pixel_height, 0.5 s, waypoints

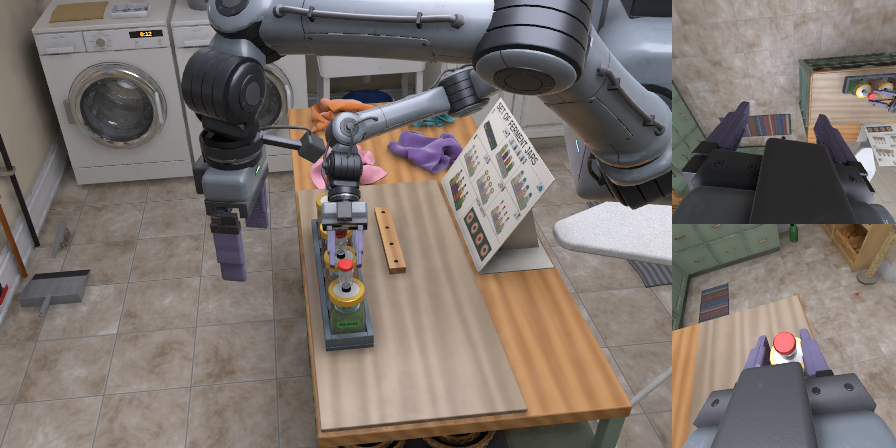R -6 906 1101, 0 59 -81, -100 0 1, 44. L -125 515 664, 0 100 0, 16 0 99, 94. Base. Camera 1121, -2 59 81, 100 3 0

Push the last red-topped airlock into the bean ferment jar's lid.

R343204308499500499550 L245242607 B500500500
